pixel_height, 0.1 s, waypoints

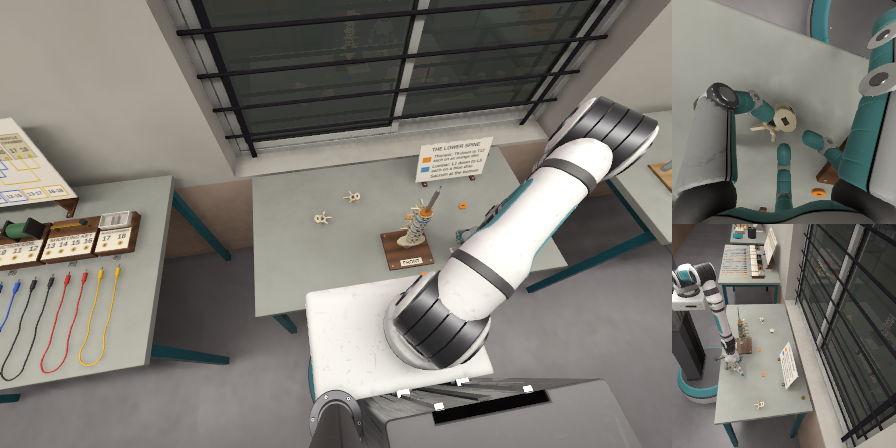R 474 947 395, 0 100 0, -88 0 47, 45, tips 0 -31 132, 112 -37 129, 18 24 133, -18 25 133, -112 -37 129. Base. Camera 981, 0 88 48, 100 0 0

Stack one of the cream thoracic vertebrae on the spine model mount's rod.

R462254013501501500501t500500500i500500501m500499500r501499500l500500501 B500501500
